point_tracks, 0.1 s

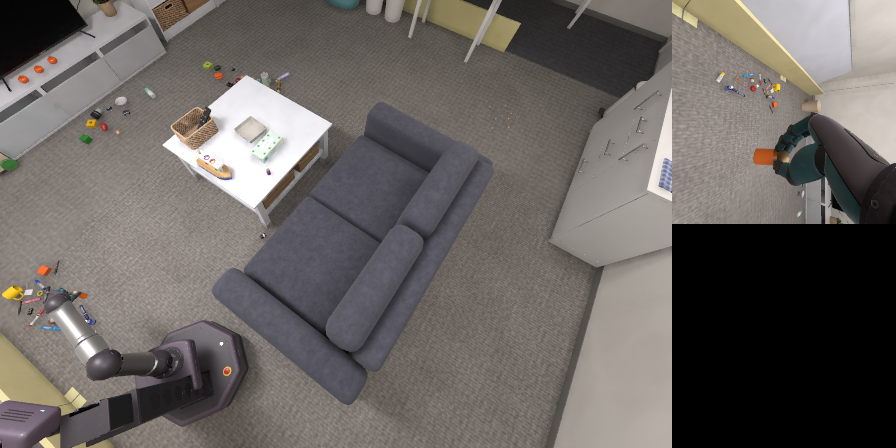R -1224 331 1316, -6 -15 99, -97 23 -2, 13, tips 14 34 124, 23 59 125, 6 64 125, -10 43 55, -22 42 51. Base. Camera 2080, 3 -40 -92
0: (50.4, 304.7, 1.197)
1: (77.9, 292.6, 1.316)
2: (71.0, 294.3, 1.315)
3: (0.014, 0.034, 0.124)
4: (0.023, 0.059, 0.125)
5: (0.006, 0.064, 0.125)
6: (-0.010, 0.043, 0.055)
7: (-0.022, 0.042, 0.051)
base: (0.000, 0.000, 0.000)

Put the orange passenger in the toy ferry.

0: (50.4, 304.5, 1.198)
1: (76.6, 292.8, 1.316)
2: (72.4, 293.9, 1.316)
3: (0.014, 0.043, 0.122)
4: (0.023, 0.058, 0.124)
5: (0.007, 0.057, 0.122)
6: (-0.010, 0.044, 0.055)
7: (-0.021, 0.042, 0.051)
base: (0.044, 0.020, -0.010)
